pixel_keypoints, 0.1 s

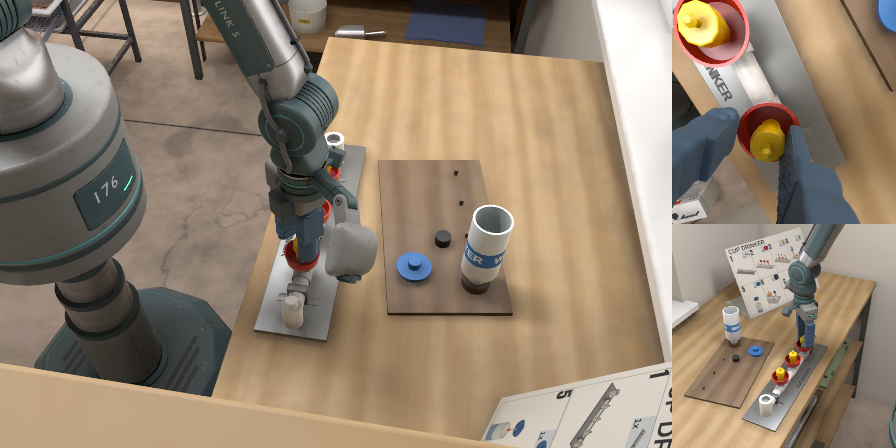R -43 37 902, 0 67 75, 61 59 -53, 37. Base. Camera 795, 0 -66 -75

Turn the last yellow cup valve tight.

R469449501459521499485551503 B500500500
